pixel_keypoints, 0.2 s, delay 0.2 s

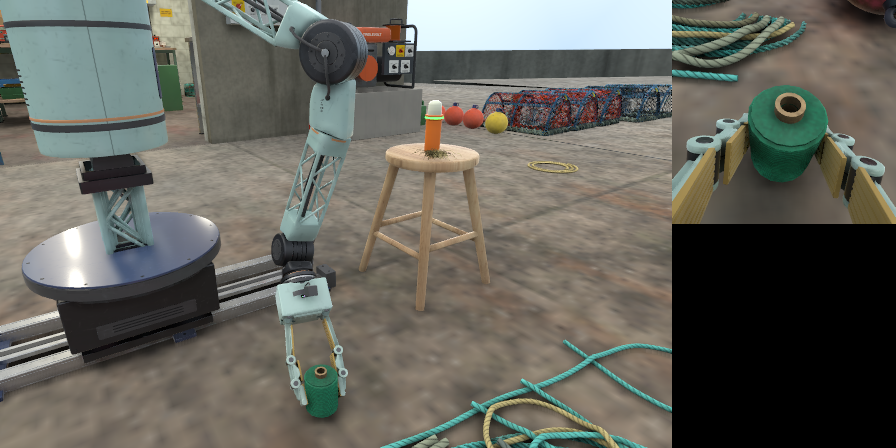R -33 361 916, 23 88 -43, -96 12 -26, 70. Camera 740, -1 -93 -37

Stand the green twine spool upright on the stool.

R477603504509672511475686505
